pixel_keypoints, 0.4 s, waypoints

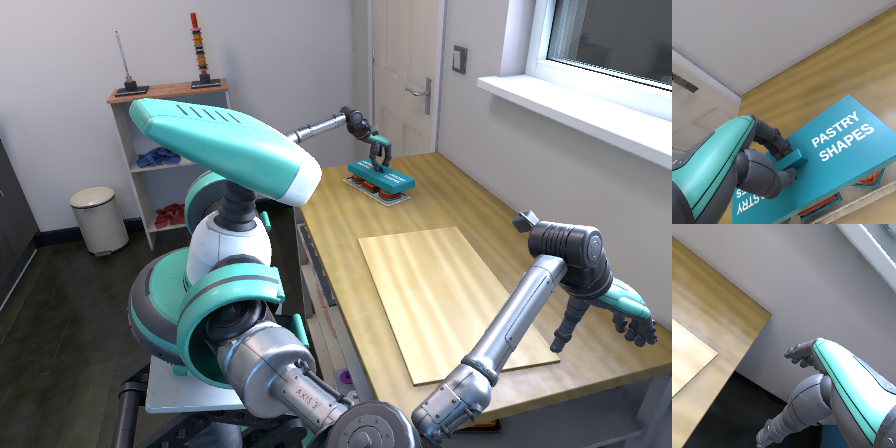R 383 169 679, 5 87 50, 97 -16 19, 96, tips 15 -12 123, 21 106 124, 4 106 125, -13 107 122, -28 104 102. L 153 -197 1565, 5 87 49, -84 30 -44, 10, tips 15 -33 124, 23 -57 126, 7 -57 126, -10 -42 56, -22 -42 51. Base. Camera 696, -5 -87 -50

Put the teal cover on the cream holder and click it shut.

R773569499 L542364498540415500544413497t503478492i498511496m499511495r500500500l501501501 B500500500
